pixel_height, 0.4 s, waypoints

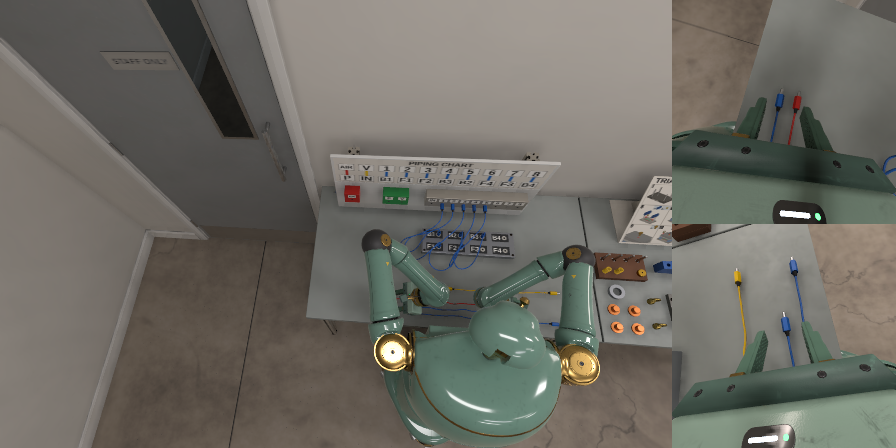R 544 1467 278, 70 72 -5, -7 0 -100, 48. L 93 1451 312, -67 74 4, 6 -1 100, 48. Base. Camera 1520, -8 91 40, 100 8 0

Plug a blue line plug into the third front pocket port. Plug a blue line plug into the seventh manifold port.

R517309053 L392303054499499499500 B500500500
